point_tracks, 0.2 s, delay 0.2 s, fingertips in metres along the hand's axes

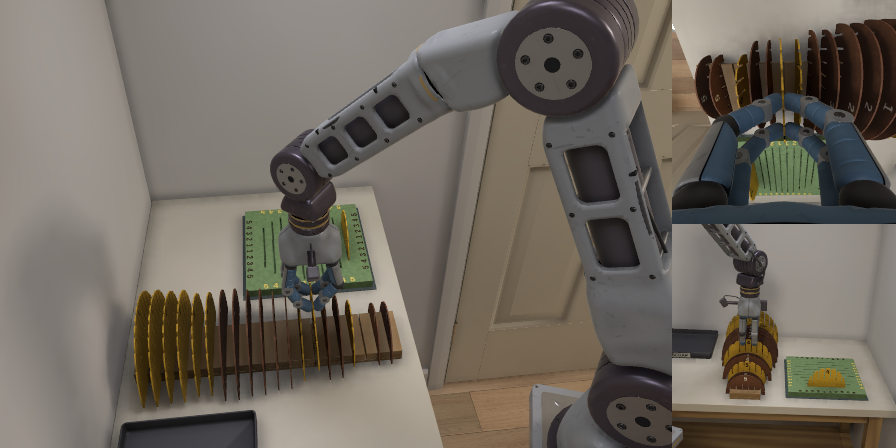R -39 114 1015, 0 77 64, -99 7 -9, 0, tips 18 -7 146, 18 6 146, -18 6 146, -18 -7 146. Base. Camera 854, 0 -77 -64
0: (308.6, 237.5, 0.938)
1: (316.9, 293.8, 1.015)
2: (304.4, 294.8, 1.014)
3 thumb: (0.018, -0.007, 0.146)
4 index: (0.018, 0.006, 0.146)
5 middle: (-0.018, 0.006, 0.146)
6 ring: (-0.018, -0.007, 0.146)
base: (0.000, 0.000, 0.000)

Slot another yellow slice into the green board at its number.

0: (308.0, 233.3, 0.941)
1: (316.2, 289.9, 1.019)
2: (303.8, 291.0, 1.017)
3 thumb: (0.018, 0.003, 0.141)
4 index: (0.018, -0.009, 0.138)
5 middle: (-0.018, -0.009, 0.139)
6 ring: (-0.018, 0.009, 0.138)
